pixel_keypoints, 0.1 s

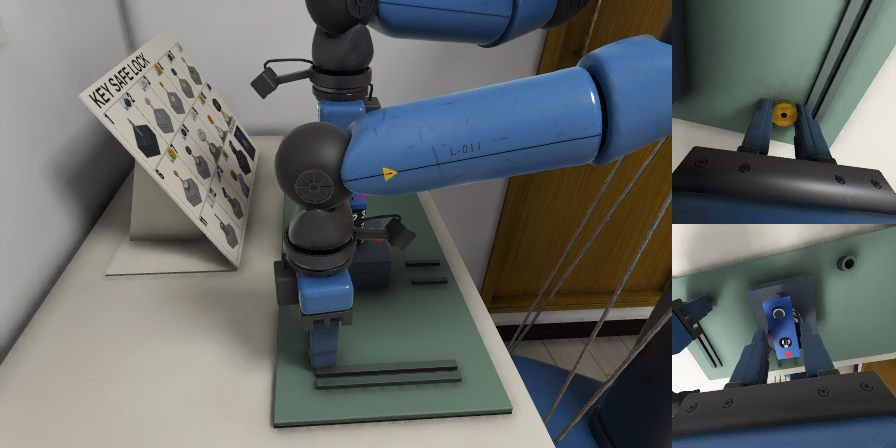R 4 -47 578, -1 83 56, -6 -56 83, 38. L -17 136 508, -1 83 56, 18 55 -82, 28. Base. Camera 426, 1 -83 -55

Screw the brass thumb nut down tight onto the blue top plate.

R502286505498447488503405519 L483552500487693512483659490 B500500500
